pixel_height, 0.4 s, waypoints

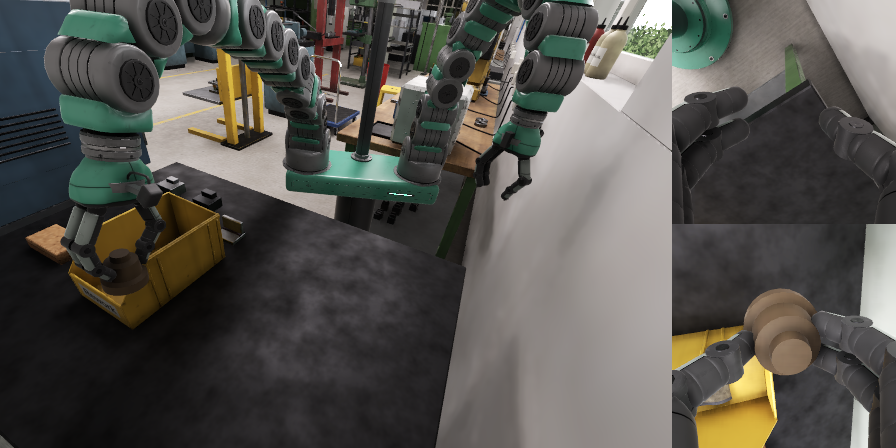R -270 324 310, -7 96 -27, -45 -28 -85, 32, tips 0 -25 145, 12 25 146, -12 24 146. L 404 311 616, 0 100 0, 46 0 -89, 46, tips 0 32 146, 12 -31 147, -12 -31 147. Camera 512, 6 59 80, 99 -10 0

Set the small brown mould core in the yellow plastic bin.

R131196192513500496485t500512496i500492498m500491497 L494185201500500500501t500500500i500500500m500500500
